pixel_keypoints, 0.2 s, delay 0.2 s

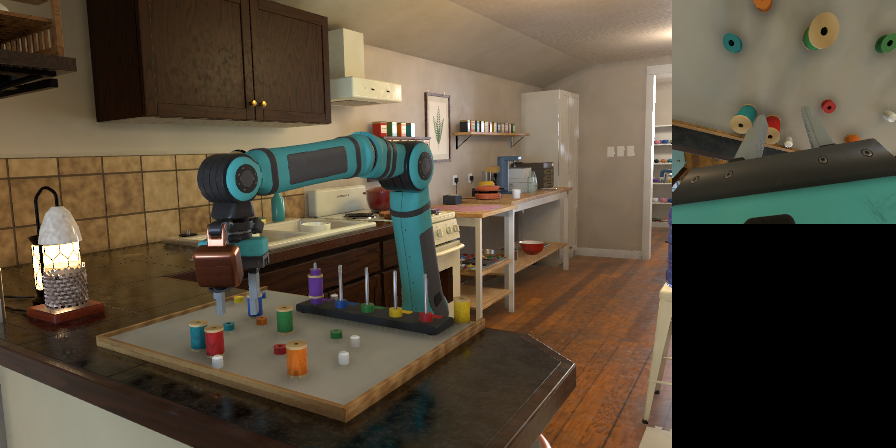R -171 145 978, 4 99 12, 99 -3 -11, 48. Camera 337, -4 -99 -12

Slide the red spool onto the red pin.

R372527463357633461397631466
